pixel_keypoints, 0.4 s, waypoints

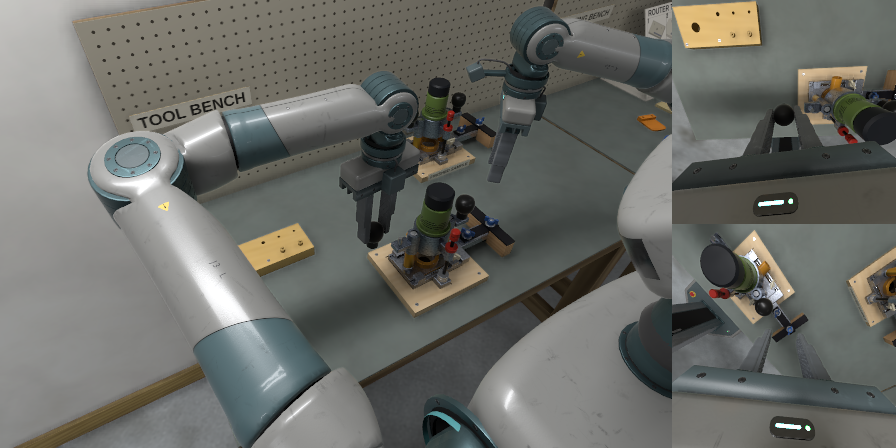R 317 -112 865, 0 70 72, 27 -69 67, 47. L 69 11 801, -1 71 71, 82 -39 41, 36. Base. Camera 761, 0 -70 -71

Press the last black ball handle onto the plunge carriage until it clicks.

R675335500 L575416515570490504561495524 B500500500
